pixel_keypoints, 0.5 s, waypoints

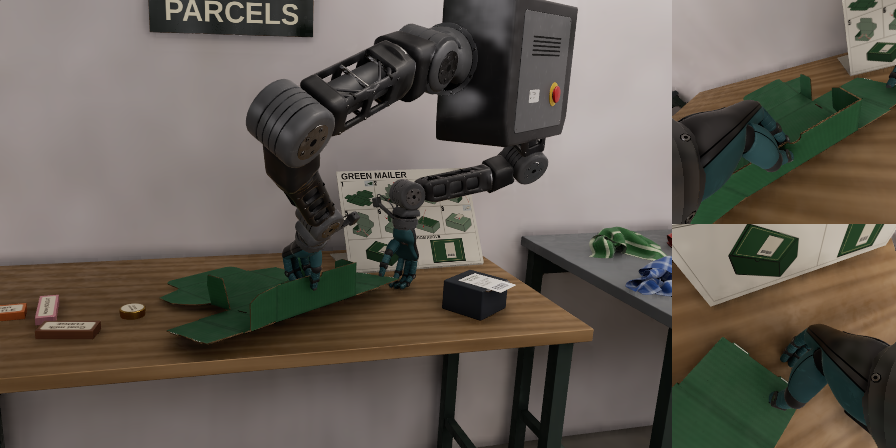R 136 139 1708, -44 85 -27, 50 49 71, 52, tips 15 14 124, 21 80 125, 4 80 125, -12 81 121. L -56 130 1440, 15 90 41, 61 24 -75, 0, tips 17 -39 123, 22 -51 126, 5 -50 124, -12 -48 121. Base. Camera 597, 3 -97 -25

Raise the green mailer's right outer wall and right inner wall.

R563522489537572487551592490t500500500i500500500m500500500r500500500 L465514500476589500471585500t500468483i497523488m500510494r501506497 B500500500
